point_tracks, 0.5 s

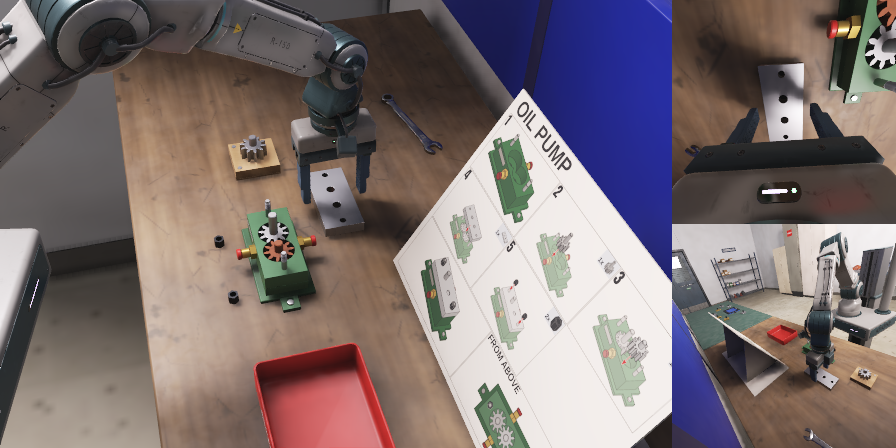R -3 -52 1208, 0 73 69, -96 19 -21, 74. Camera 830, 1 -72 -69
0: (332.6, 121.5, 1.125)
1: (363.0, 181.7, 1.217)
2: (301.9, 193.5, 1.198)

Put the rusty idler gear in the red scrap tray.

0: (274.2, 120.8, 1.015)
1: (309.6, 170.6, 1.117)
2: (294.6, 200.2, 1.088)
